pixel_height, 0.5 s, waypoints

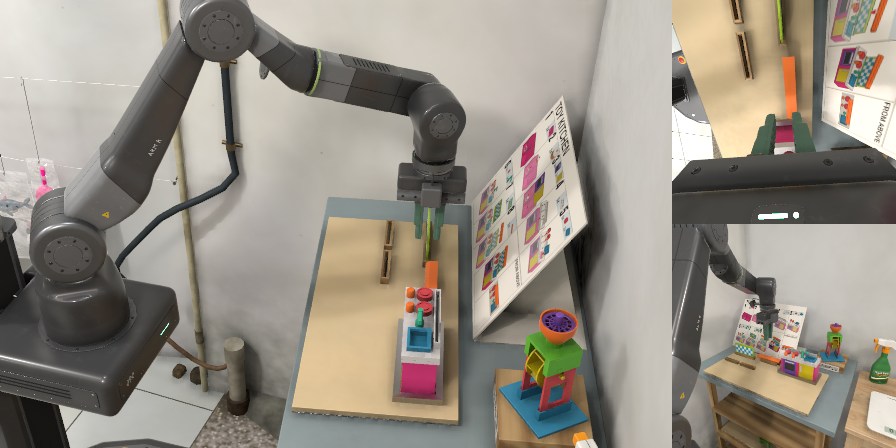R 159 925 1271, -1 100 0, 99 1 -10, 20. Base. Camera 1090, 0 58 81, 100 0 0

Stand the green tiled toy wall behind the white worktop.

R429207106501501499500 B500500500
